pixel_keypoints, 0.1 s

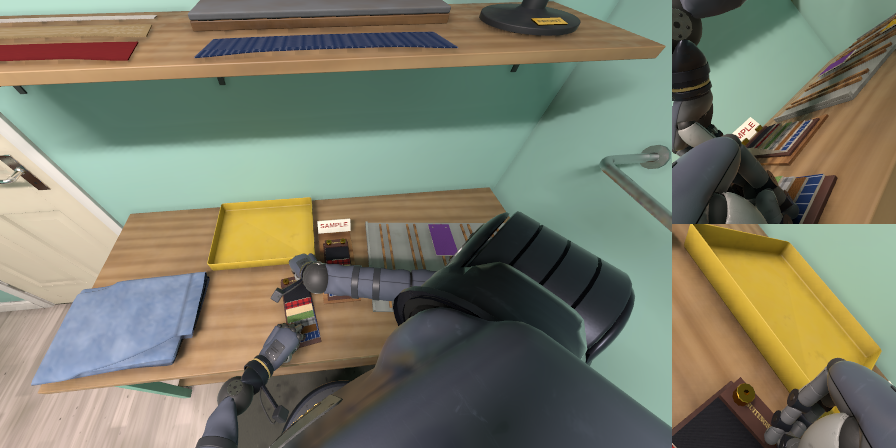R -111 175 811, -2 59 81, -50 -71 50, 0, tips 10 48 119, 22 46 123, -1 61 127, -11 43 56, -22 42 51. L -98 327 734, 28 20 94, -49 87 -4, 0, tips 21 -44 80, 17 -50 125, 6 -44 75, -10 -40 66, -22 -38 60. Base. Head -42 52. Camera 796, 0 -62 -79

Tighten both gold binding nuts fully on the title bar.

R461553504466583503463575503t508514492i498492496m506479490r500500500l500500500 L445684502463673502467664502t500500500i499499500m500500500r500501501l500500500 B500500500
